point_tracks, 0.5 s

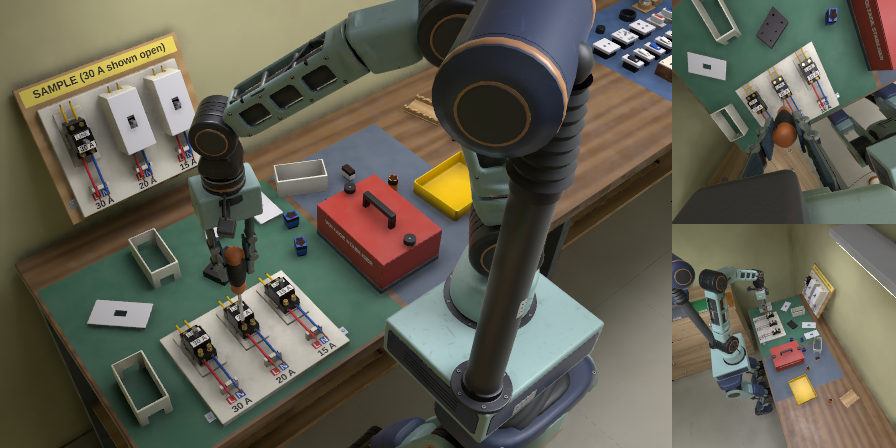R -164 65 1192, -1 70 71, 92 -27 28, 32. Base. Camera 1920, 1 -70 -71
0: (227.1, 210.5, 1.106)
1: (219.0, 267.6, 1.185)
2: (249.4, 258.4, 1.199)
base: (0.000, 0.000, 0.000)

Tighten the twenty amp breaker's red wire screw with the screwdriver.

0: (229.5, 209.0, 1.109)
1: (236.3, 265.9, 1.188)
2: (237.4, 256.7, 1.202)
